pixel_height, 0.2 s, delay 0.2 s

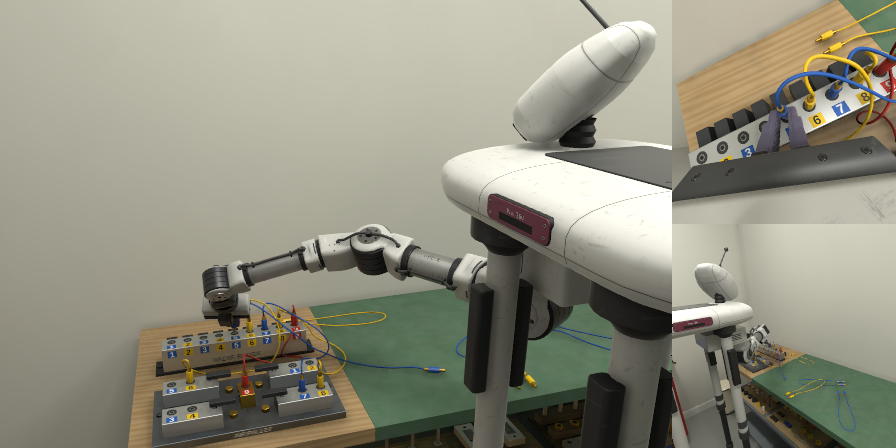R -282 665 1350, -2 75 66, 100 1 1, 13. Base. Camera 774, -1 29 96, 100 2 0

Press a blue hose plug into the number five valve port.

R232324099500500500487 B500500500
